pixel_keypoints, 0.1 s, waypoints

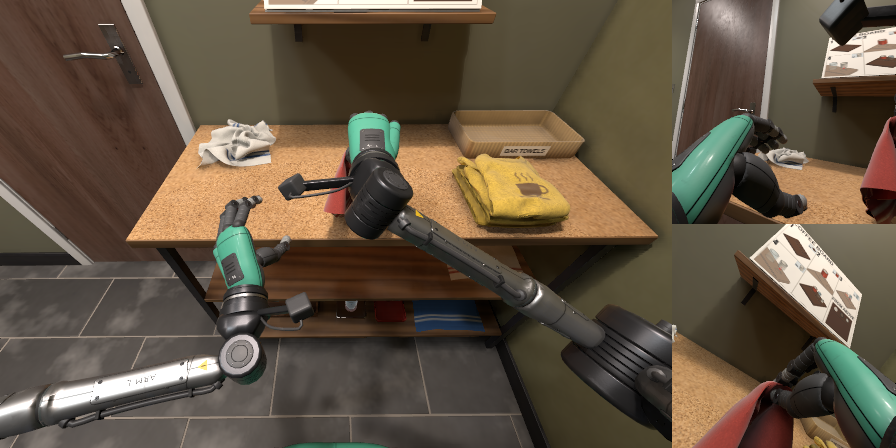R 42 -133 497, 4 -3 100, 3 -100 -4, 0, tips 17 38 125, 22 53 126, 7 53 127, -12 47 122, -28 49 110. L -116 -3 483, 25 -43 87, 59 78 21, 70, tips 15 -4 125, 21 -89 126, 4 -90 126, -12 -90 122, -28 -92 108. Base. Head 0 38. Camera 1257, 0 -68 -74

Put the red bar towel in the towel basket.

R526357500522397500522380500t502537481i497479490m498488494r500500500l500500500 L416568501466525492431474488t500500500i500500500m500501500r500501500l500501500 B500500500 E496500
